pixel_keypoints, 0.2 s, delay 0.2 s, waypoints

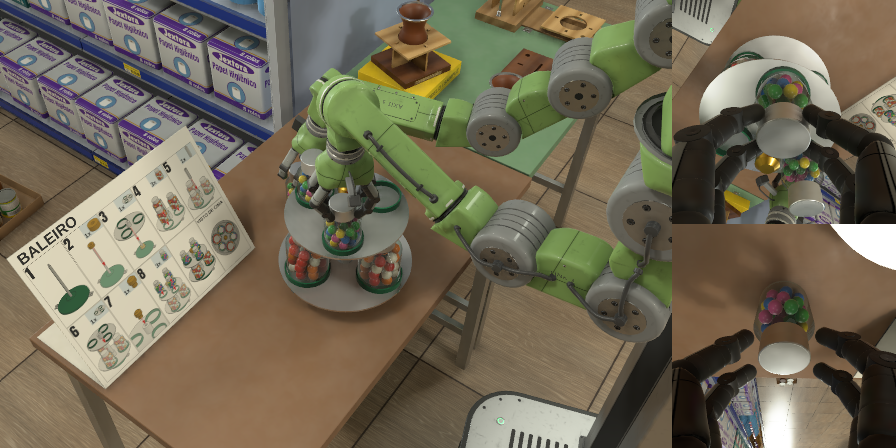R -76 -119 1608, -29 51 81, -52 63 -58, 53, tips 18 -34 146, 18 36 147, -18 36 147, -18 -35 146. L 11 -32 1284, -2 55 83, -99 12 -11, 32, tips 19 23 146, 18 -25 146, -18 -25 147, -18 24 146. Base. Camera 1197, 0 -68 -73

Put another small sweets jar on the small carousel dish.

R480369503469413497460427509t500518500i500481500m500481500r500518500 L509396489484466488528457491t499515500i500485500m500486500r500517500 B500500500
